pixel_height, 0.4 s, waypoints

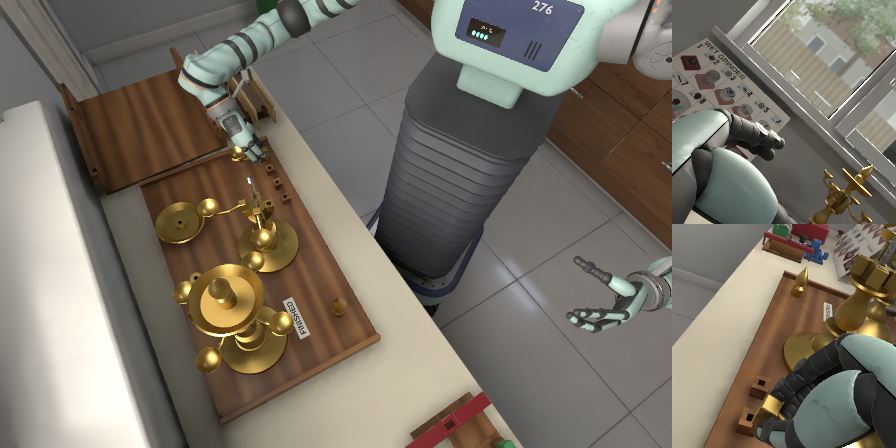R -155 717 591, 41 90 13, 27 2 -96, 6, tips 12 28 104, 17 49 105, 4 45 105. L 395 579 216, -92 -9 37, 37 9 93, 81, tips 13 10 103, 18 -89 104, 3 -89 105. Camera 829, 2 87 49, 100 -2 0

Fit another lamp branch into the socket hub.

R257145169504549498494t502514495i500491496m501496498 L578286250500500500500
